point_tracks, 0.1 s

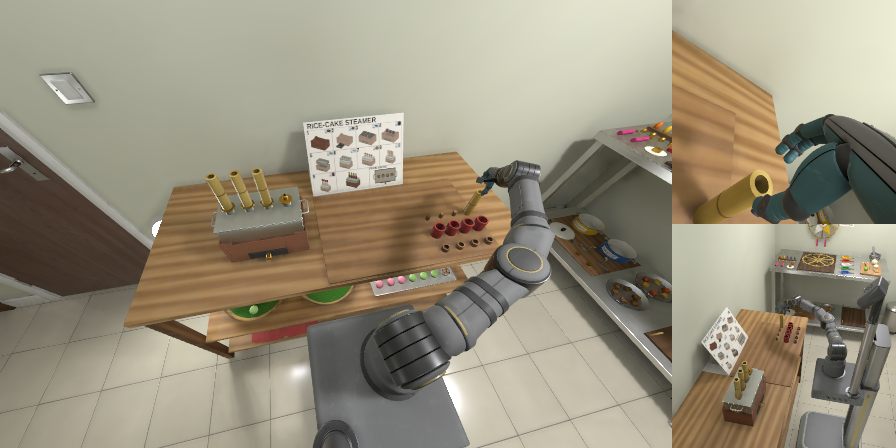R 540 -136 818, 7 48 88, 36 -83 43, 46, tips 12 10 105, 20 69 106, 6 68 105. Base. Camera 711, 0 -62 -79
0: (502.1, 162.2, 0.713)
1: (482.1, 192.8, 0.804)
2: (483.5, 179.0, 0.832)
3: (0.012, 0.010, 0.105)
4: (0.020, 0.069, 0.106)
5: (0.006, 0.068, 0.105)
base: (0.000, 0.000, 0.000)

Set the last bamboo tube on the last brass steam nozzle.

0: (498.4, 168.6, 0.731)
1: (479.2, 197.8, 0.822)
2: (480.7, 184.1, 0.850)
5: (0.006, 0.069, 0.106)
